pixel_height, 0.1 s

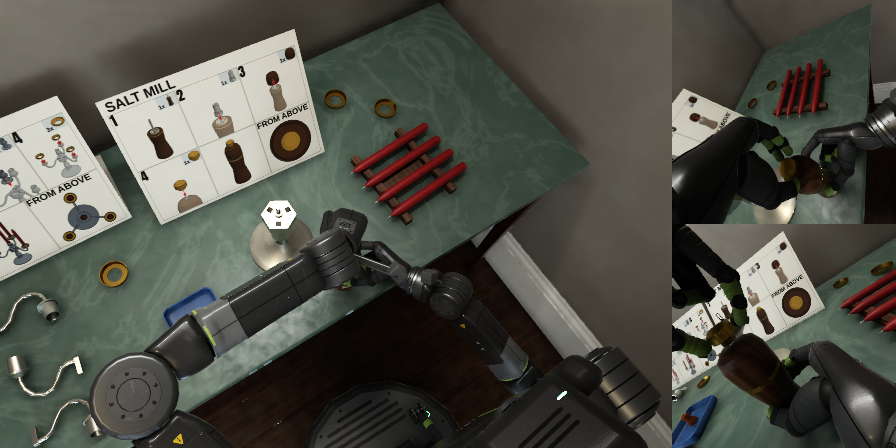R 75 994 351, -93 34 -17, -18 0 98, 38, tips 15 20 124, 25 72 125, 6 74 126, -10 43 56, -22 42 51. L 74 878 350, 0 100 0, -28 0 -96, 29, tips 15 -25 124, 24 -69 126, 6 -69 126, -10 -41 60, -21 -40 55. Base. Camera 1055, 5 91 41, 100 -6 0

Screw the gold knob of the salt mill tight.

R344268062500500500485t503535488i498481495m500485496r500499500l500500500 L348247177500446501501t500501500i500500500m500501500r500502503l501502502 B500500500
